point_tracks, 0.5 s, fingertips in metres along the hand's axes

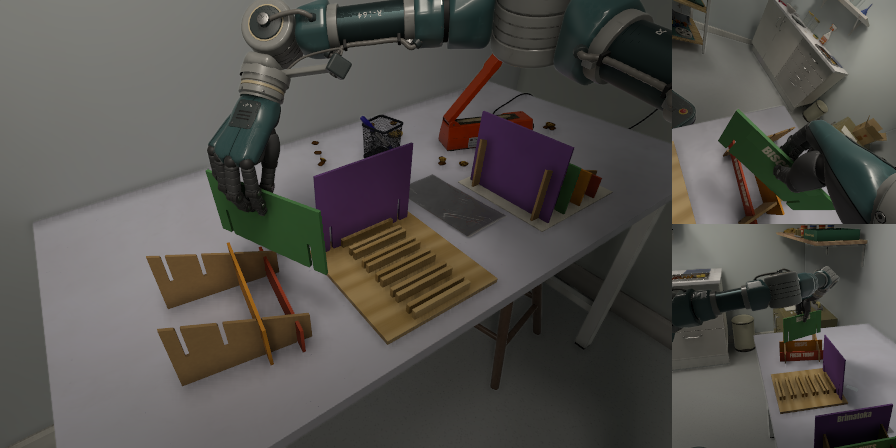R -105 -31 590, 3 81 59, -42 54 -73, 1, tips 16 39 124, 22 55 126, 4 54 125, -12 50 122, -28 51 109. Base. Camera 544, -4 -79 -61
0: (246.7, 119.0, 0.520)
1: (263.9, 197.2, 0.598)
2: (255.8, 204.7, 0.583)
3 thumb: (0.016, 0.039, 0.124)
4 index: (0.022, 0.055, 0.126)
5 middle: (0.004, 0.054, 0.125)
6 ring: (-0.012, 0.050, 0.122)
7 little: (-0.028, 0.051, 0.109)
base: (0.000, 0.000, 0.000)

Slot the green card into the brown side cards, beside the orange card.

0: (167.5, 140.8, 0.488)
1: (196.3, 221.4, 0.564)
2: (181.7, 226.8, 0.555)
3 thumb: (0.016, 0.051, 0.120)
4 index: (0.021, 0.047, 0.123)
5 middle: (0.004, 0.052, 0.124)
6 ring: (-0.012, 0.048, 0.121)
